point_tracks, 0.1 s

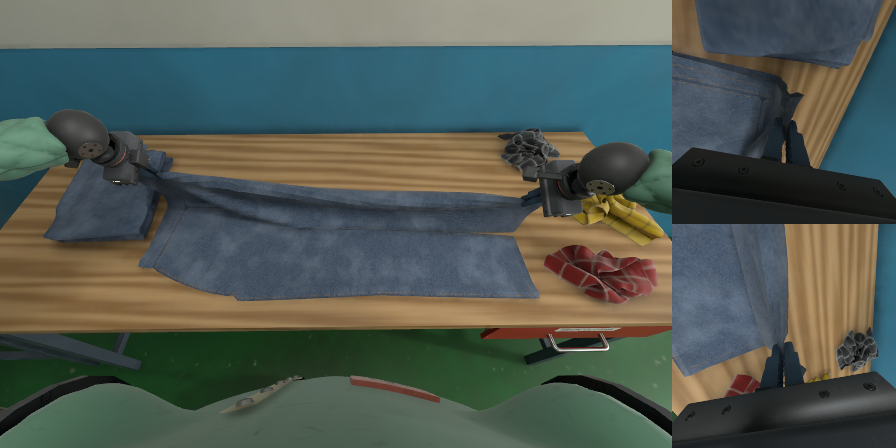R 462 -55 683, -1 18 98, 0 -98 18, 4. L -477 -129 733, 1 18 98, 0 -98 18, 7. Base. Head 0 54. Camera 1495, 0 -58 -82
0: (567.7, 184.4, 0.564)
1: (527.5, 204.9, 0.680)
2: (526.3, 195.0, 0.685)
10: (114.5, 153.6, 0.615)
11: (150.9, 168.1, 0.736)
12: (149.7, 177.9, 0.731)
base: (0.000, 0.000, 0.000)
head: (-0.001, 0.949)

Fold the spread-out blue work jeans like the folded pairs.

0: (562.7, 192.8, 0.577)
1: (524.4, 210.6, 0.693)
2: (523.4, 202.6, 0.697)
10: (114.5, 162.4, 0.617)
11: (150.5, 175.4, 0.737)
12: (149.4, 185.1, 0.733)
head: (0.001, 0.948)
